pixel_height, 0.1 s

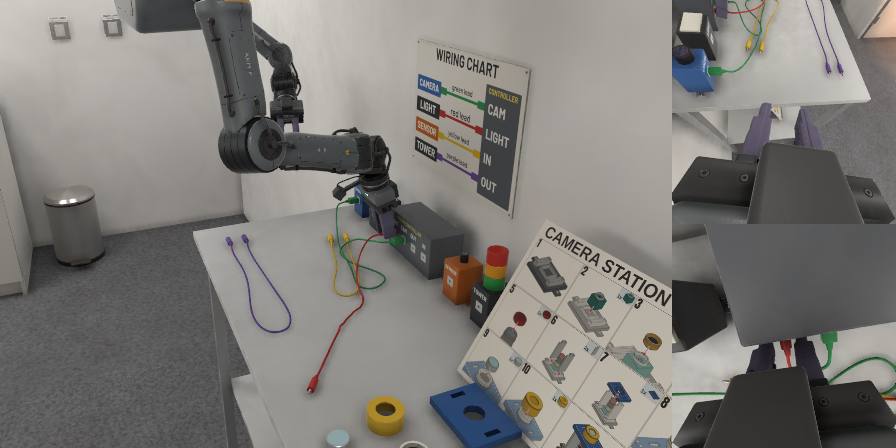R 114 632 1328, 22 97 8, 37 -1 -93, 26. L -135 503 1658, 11 57 -82, -99 0 -13, 30. Base. Camera 685, 0 42 91, 100 1 0

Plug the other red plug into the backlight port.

R385226062500500501500 L288138182
